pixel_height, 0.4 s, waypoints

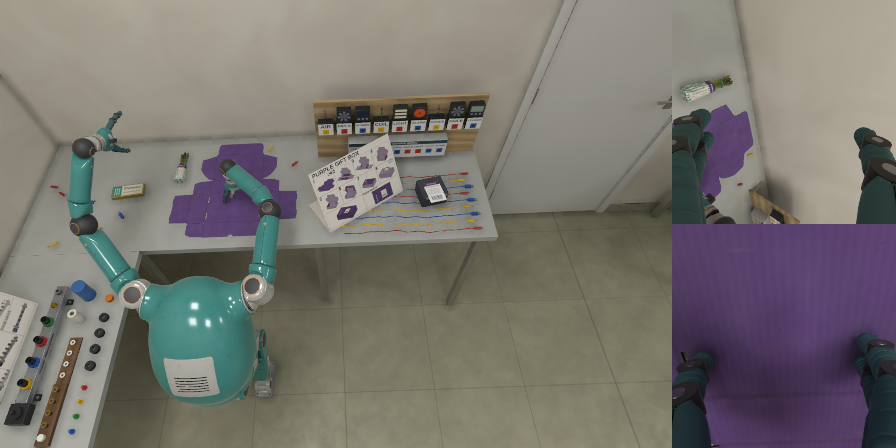R -520 1629 1229, 0 100 1, -100 0 -3, 126, tips 0 -75 145, 12 74 146, -12 74 147. L -903 1195 1247, 11 51 85, 9 -86 51, 126, tips 0 75 145, 12 -74 147, -12 -74 147. Base. Camera 1646, -3 83 55, 100 4 0

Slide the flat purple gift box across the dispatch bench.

R239199008499500499492t500505502i500497501m500499500 L116134448493485499500 B500500500
